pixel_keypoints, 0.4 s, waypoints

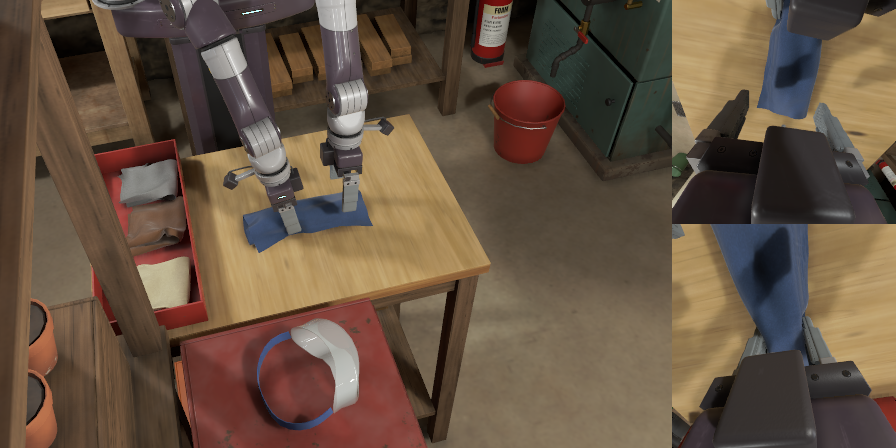R -95 -13 1449, 20 66 72, 24 68 -69, 51. L 14 -71 1425, -3 73 69, -24 -67 70, 94. Base. Camera 1874, -3 -68 -74

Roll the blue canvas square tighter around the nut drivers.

R439428500451473498456504501 L508376500 B499502500
